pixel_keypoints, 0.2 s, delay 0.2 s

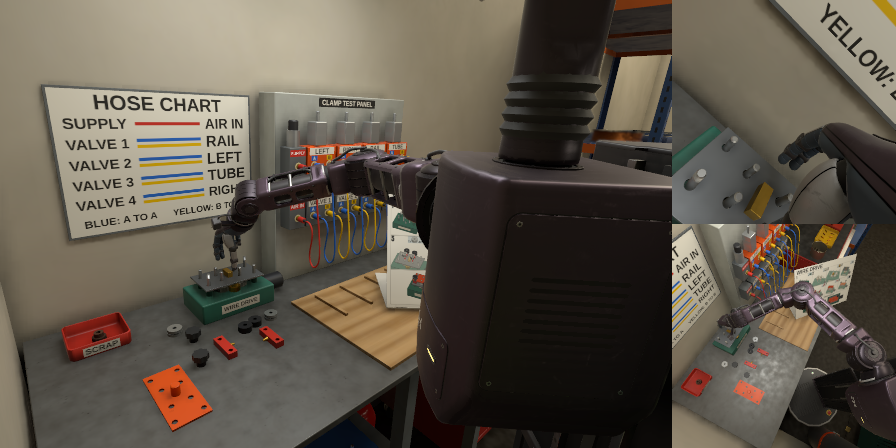R -269 90 935, -4 95 30, -67 -25 70, 62, tips 13 3 105, 19 76 106, 5 79 105, -8 34 55, -18 32 50. Base. Camera 497, 4 -95 -30

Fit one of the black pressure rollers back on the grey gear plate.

R395489444405569450390555442t500507500i501495500m500492500r500500499l500500500 B500500500
